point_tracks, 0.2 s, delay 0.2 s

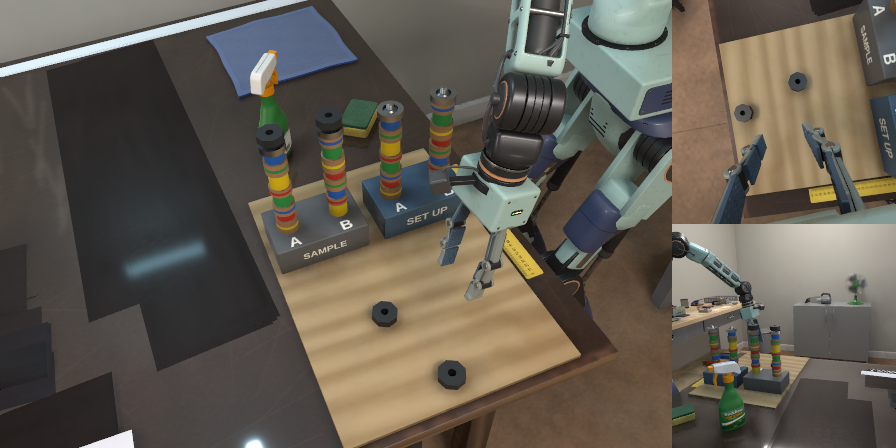R 187 68 868, -13 74 66, -42 -64 64, 61. Camera 834, -8 -67 -74
0: (485.9, 207.4, 0.790)
1: (477.3, 288.5, 0.843)
2: (446.5, 250.5, 0.894)

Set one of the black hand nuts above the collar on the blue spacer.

0: (477.3, 274.4, 0.769)
1: (474.8, 353.7, 0.821)
2: (435.8, 315.1, 0.869)
